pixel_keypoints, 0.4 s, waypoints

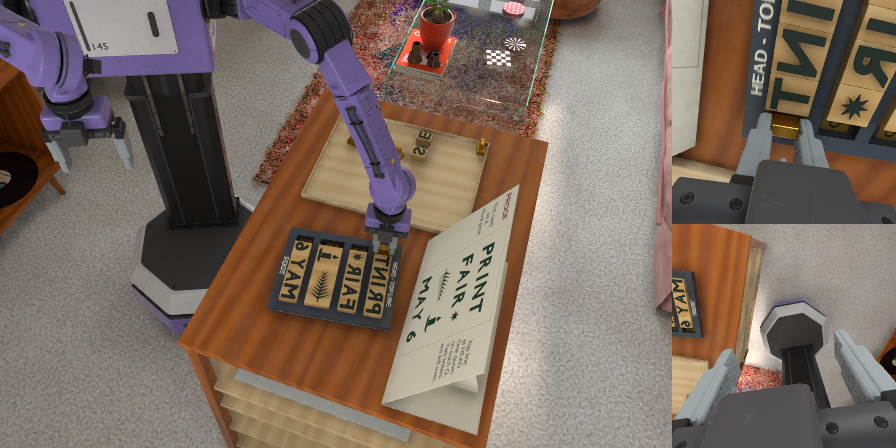R -408 -108 1017, -1 61 79, -100 6 -6, 94. L 112 51 1367, -1 61 79, -98 -15 10, 25. Base. Camera 1156, 1 -61 -79

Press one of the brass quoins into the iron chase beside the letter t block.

R238324501295402500228407500 L552481498535527499560533497 B500500500
